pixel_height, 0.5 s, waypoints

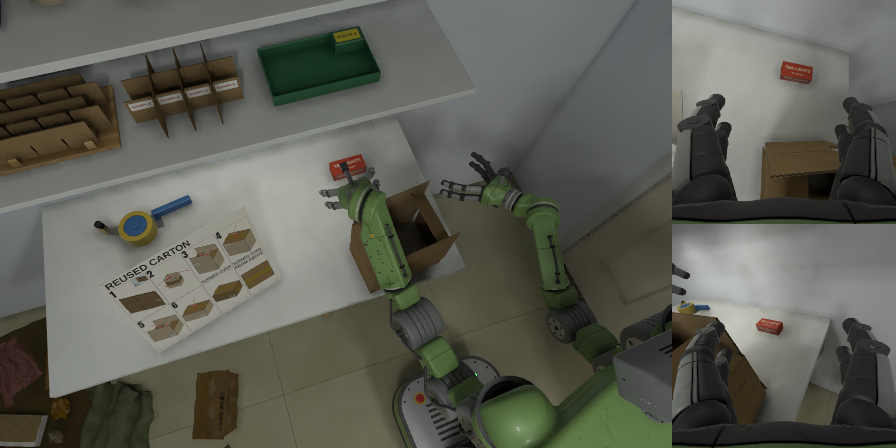R 373 1081 660, -71 26 65, 69 12 71, 126, tips 19 -74 146, 18 74 147, -18 74 147, -18 -74 146. L 50 1045 591, -11 78 62, 91 -17 38, 126, tips 19 74 146, 18 -74 147, -18 -74 147, -18 74 147. Base. Camera 1335, 1 91 42, 100 -1 0

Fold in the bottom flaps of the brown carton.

R458190182467490491500t500500500i500500500m500500500r500500500 L313215224513511472500t499501500i500500500m500501500r500500500 B500500500
